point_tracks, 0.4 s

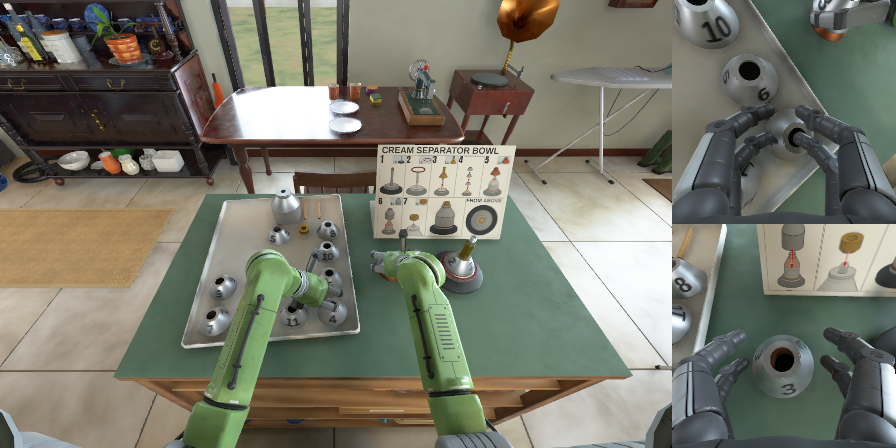R 166 102 816, -3 -1 100, 100 -3 3, 86, tips 18 -49 146, 18 52 146, -18 52 147, -18 -52 146. L -21 189 722, 42 38 82, 82 23 -52, 21, tips 18 19 146, 18 -18 147, -18 -19 146, -18 20 146. Base. Camera 699, 0 -70 -72
0: (402.1, 264.0, 0.696)
1: (373.3, 258.1, 0.814)
2: (408.8, 257.0, 0.817)
3: (0.018, -0.049, 0.146)
4: (0.018, 0.052, 0.146)
5: (-0.018, 0.052, 0.147)
6: (-0.018, -0.052, 0.146)
10: (303.6, 286.2, 0.623)
11: (333.5, 298.0, 0.711)
12: (320.8, 292.2, 0.732)
13: (0.018, 0.019, 0.146)
14: (0.018, -0.018, 0.147)
15: (-0.018, -0.019, 0.146)
16: (-0.018, 0.020, 0.146)
base: (0.000, 0.000, 0.000)

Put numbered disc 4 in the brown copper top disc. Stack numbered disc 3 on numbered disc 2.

0: (402.0, 265.6, 0.700)
1: (375.8, 259.3, 0.819)
2: (406.3, 258.3, 0.821)
3: (0.018, -0.043, 0.146)
4: (0.018, 0.043, 0.146)
5: (-0.018, 0.043, 0.147)
6: (-0.018, -0.043, 0.146)
10: (302.6, 285.4, 0.635)
11: (330.0, 296.1, 0.727)
12: (321.5, 292.3, 0.742)
13: (0.018, 0.013, 0.146)
14: (0.018, -0.010, 0.147)
15: (-0.018, -0.013, 0.146)
16: (-0.018, 0.013, 0.146)
